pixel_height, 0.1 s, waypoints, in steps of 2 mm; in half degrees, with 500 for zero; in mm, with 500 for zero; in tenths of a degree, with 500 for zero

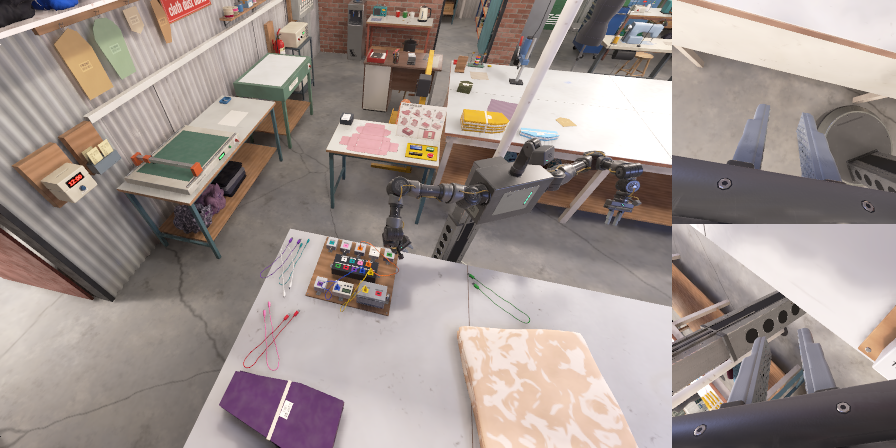R 406 1371 1010, 66 72 23, -69 69 -22, 26. L 1507 1226 1075, -14 85 -51, -97 0 25, 27. Base. Camera 2391, -1 75 66, 100 1 0

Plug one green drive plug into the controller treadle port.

R423254504523477506500 L610222583
